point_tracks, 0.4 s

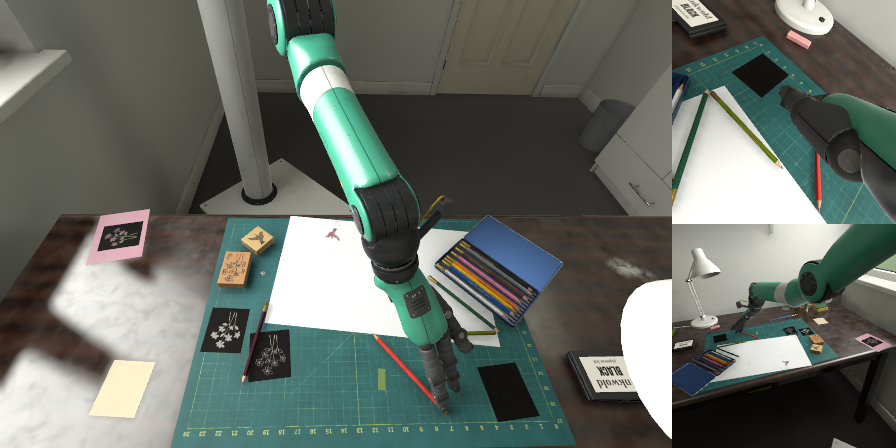R 131 175 590, 1 41 91, 38 84 -38, 34, tips 72 128 92, 37 174 124, 6 190 125. Camera 1341, 3 -65 -76
0: (424.6, 309.6, 0.480)
1: (401.5, 306.7, 0.600)
2: (415.4, 335.3, 0.580)
3: (0.072, 0.128, 0.092)
4: (0.037, 0.174, 0.124)
5: (0.006, 0.190, 0.125)

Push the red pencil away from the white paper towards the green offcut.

0: (417.5, 294.4, 0.467)
1: (395.5, 294.4, 0.587)
2: (408.7, 321.8, 0.568)
4: (0.038, 0.175, 0.122)
5: (0.006, 0.188, 0.127)
